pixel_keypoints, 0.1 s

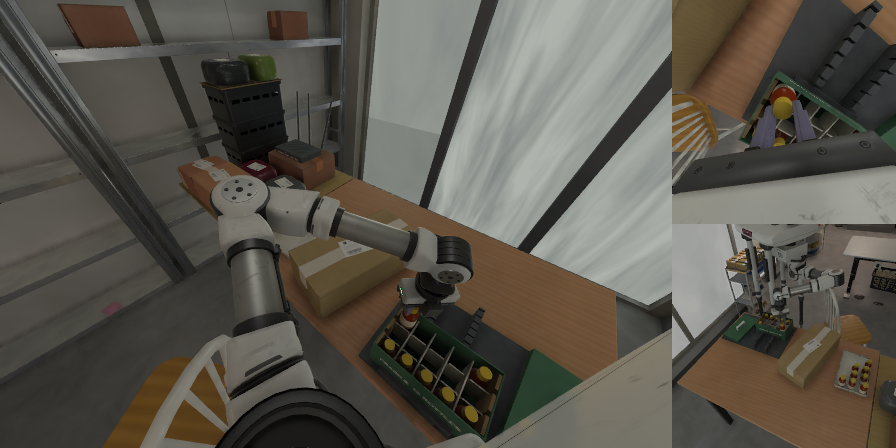R 192 209 549, -1 66 75, 100 -3 3, 24. Base. Head -21 41. Camera 669, 0 -75 -66

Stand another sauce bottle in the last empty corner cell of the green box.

R588605542567635536582634536 B500500500 E501500
